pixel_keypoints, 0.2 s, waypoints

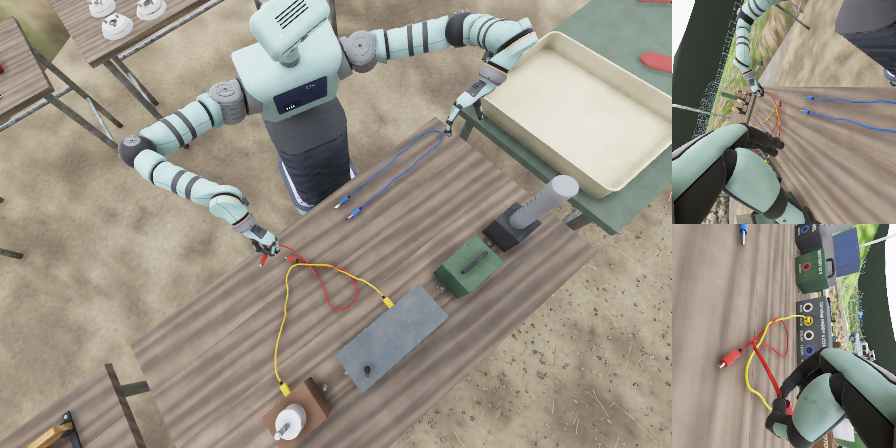R -203 92 886, -7 76 65, 95 25 -18, 0, tips 15 30 91, 16 44 92, 6 38 53. L 346 -270 807, 22 62 75, 92 -40 5, 81, tips 13 10 103, 18 -89 104, 3 -90 105. Base. Camera 944, -10 -35 -93

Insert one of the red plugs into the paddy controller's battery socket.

R421500498427546496433547498t501507497i502494496m500500500 L631284500 B500500500
